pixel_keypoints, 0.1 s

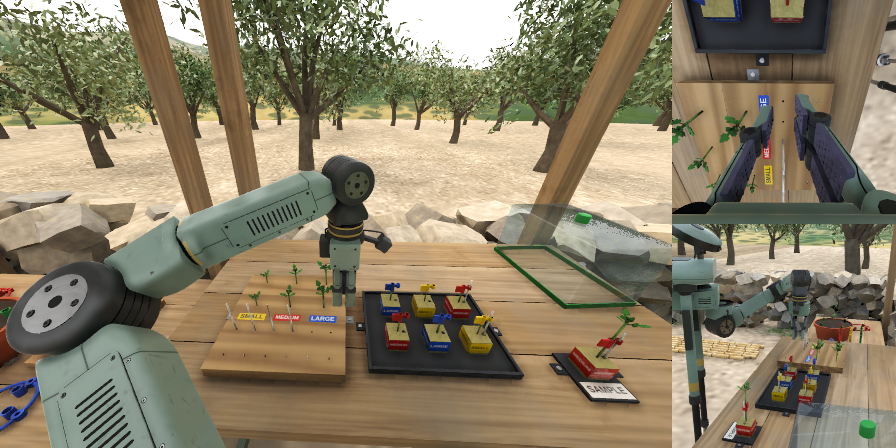R 16 146 475, -1 89 46, -4 46 -89, 23. Base. Camera 478, 0 -89 -46

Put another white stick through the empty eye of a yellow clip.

R481530509484590507481612507 B500500500
